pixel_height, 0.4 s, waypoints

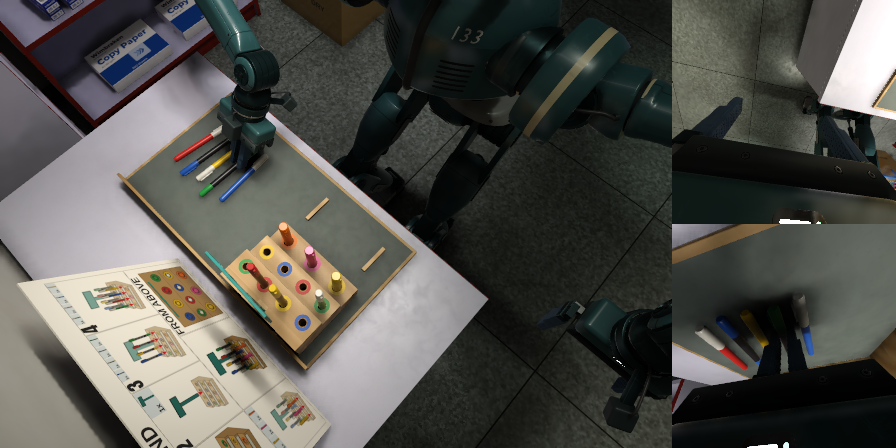R -213 792 435, -32 89 -32, 70 0 -72, 10. L 329 636 44, 0 100 0, -72 0 69, 110. Base. Camera 824, -2 94 35, 100 2 0

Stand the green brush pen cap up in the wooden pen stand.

R231157104521456487490 L583352188 B500500500
